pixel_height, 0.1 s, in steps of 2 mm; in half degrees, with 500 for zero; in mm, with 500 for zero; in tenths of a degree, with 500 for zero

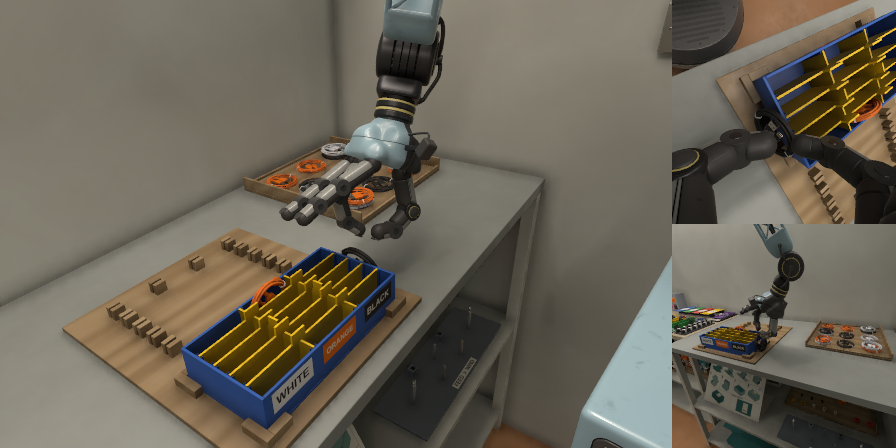R 28 376 633, -26 87 -42, -84 -42 -34, 13, tips 0 -19 158, 30 124 157, 0 17 160, -30 123 159. Base. Camera 1339, -3 49 87, 100 5 0

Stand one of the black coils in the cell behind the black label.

R363232484512484502499t500500500i500500500m500500500r500502498 B500500500
